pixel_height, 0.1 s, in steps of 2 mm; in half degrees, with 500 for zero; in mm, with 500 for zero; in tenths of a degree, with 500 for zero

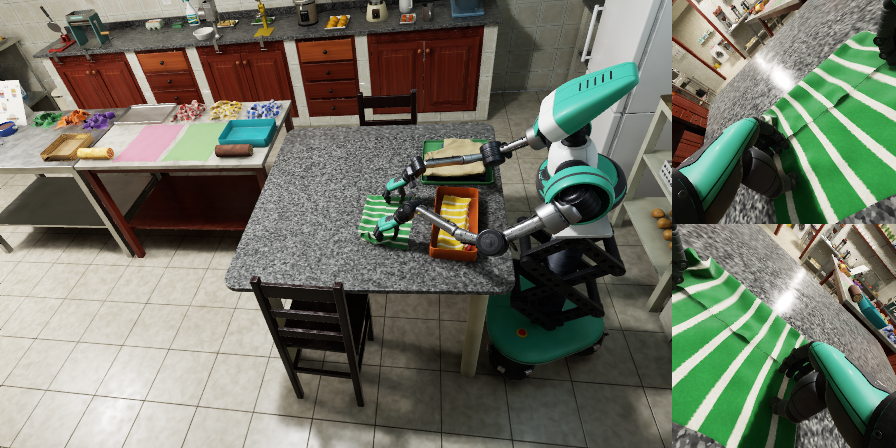R 103 1314 1535, -1 100 1, -98 -1 19, 38, tips 14 21 124, 21 73 125, 4 74 125, -12 74 122, -27 76 109. L 52 1314 1315, -2 100 0, 96 2 -29, 37, tips 15 -21 124, 21 -73 126, 4 -73 125, -13 -74 122, -27 -76 109. Base. Camera 2109, -9 68 73, 99 13 0

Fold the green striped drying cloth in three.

R394202394500500500502t502498501i500501500m500501500r500501500l500501500 L387236394500499500502t500503500i500499500m501499500r500499500l500499500
